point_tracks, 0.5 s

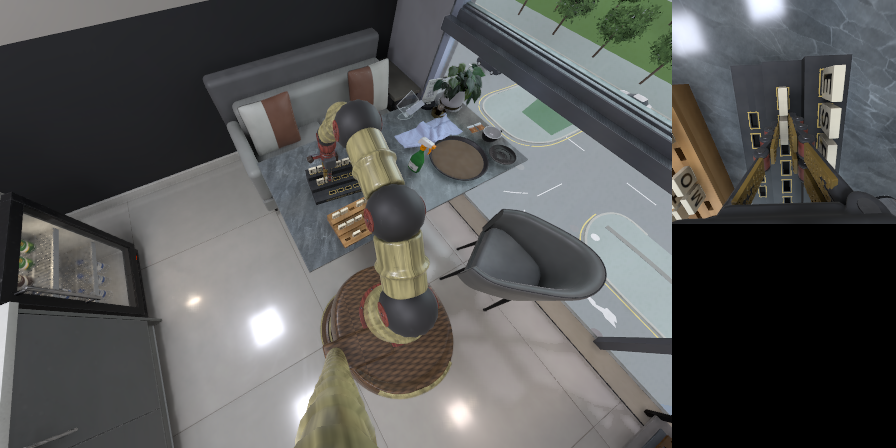R -38 -237 1152, 0 43 90, -34 -85 40, 14. Base. Camera 1017, 0 -43 -90
0: (326.8, 161.0, 1.043)
1: (328.6, 179.4, 1.145)
2: (326.5, 174.3, 1.159)
base: (0.000, 0.000, 0.000)

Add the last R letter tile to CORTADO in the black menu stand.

0: (326.8, 160.0, 1.038)
1: (328.8, 179.0, 1.139)
2: (326.3, 173.1, 1.155)
